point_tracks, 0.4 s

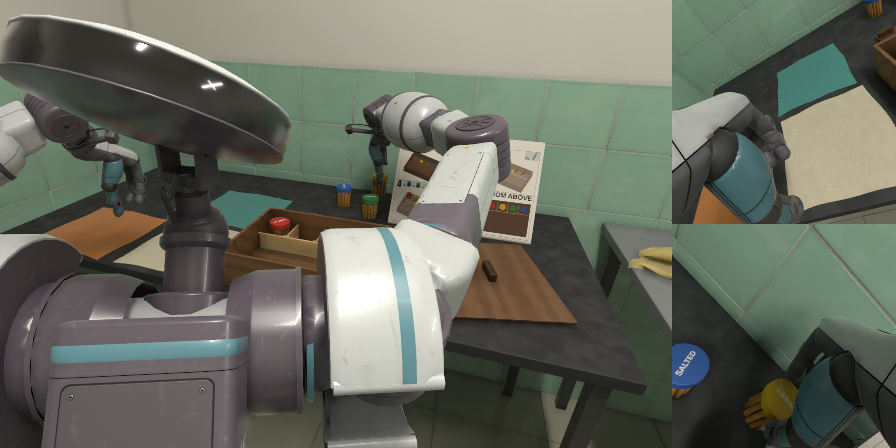R 147 -165 1371, 12 90 42, 11 -43 90, 30, tips 21 24 153, 22 92 154, 9 56 78. L -483 -50 949, -3 90 43, -11 43 -90, 48, tips 21 -24 153, 30 -92 154, 6 -92 154. Base. Camera 1334, 3 -90 -43
0: (376.5, 138.1, 1.321)
1: (379.1, 176.0, 1.349)
2: (379.2, 171.2, 1.394)
3: (0.021, 0.024, 0.153)
4: (0.022, 0.092, 0.154)
5: (0.009, 0.056, 0.078)
10: (115.4, 150.6, 0.897)
11: (117.5, 207.0, 0.919)
12: (134.1, 195.9, 0.980)
13: (0.021, -0.024, 0.153)
14: (0.030, -0.092, 0.154)
15: (0.006, -0.092, 0.154)
base: (0.000, 0.000, 0.000)

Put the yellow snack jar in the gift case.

0: (371.5, 127.3, 1.277)
1: (374.6, 165.9, 1.313)
2: (374.2, 162.6, 1.344)
3: (0.022, 0.041, 0.150)
4: (0.024, 0.075, 0.151)
10: (115.3, 150.7, 0.897)
11: (117.4, 207.2, 0.919)
12: (134.0, 196.0, 0.980)
13: (0.021, -0.023, 0.153)
